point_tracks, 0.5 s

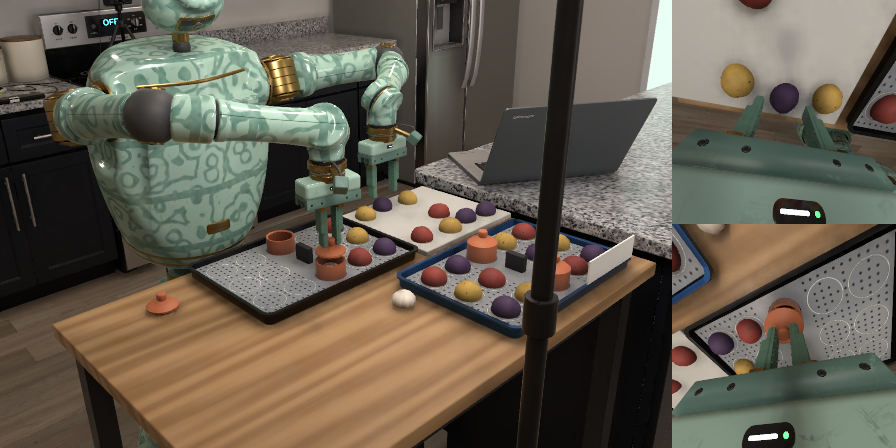R -11 27 1242, 3 92 39, -87 22 -44, 17. L 109 -82 1562, 4 93 38, -76 27 -59, 55. Base. Camera 596, -3 -92 -39
0: (326.6, 176.0, 1.196)
1: (337.6, 235.2, 1.250)
2: (320.3, 239.6, 1.234)
10: (381.3, 137.7, 1.517)
11: (370.2, 191.8, 1.540)
12: (393.3, 184.1, 1.584)
base: (0.000, 0.000, 0.000)

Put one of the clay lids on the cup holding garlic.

0: (326.2, 180.9, 1.197)
1: (336.2, 240.1, 1.251)
2: (321.2, 244.1, 1.237)
10: (380.9, 145.6, 1.523)
11: (370.3, 199.3, 1.547)
12: (393.2, 191.1, 1.591)
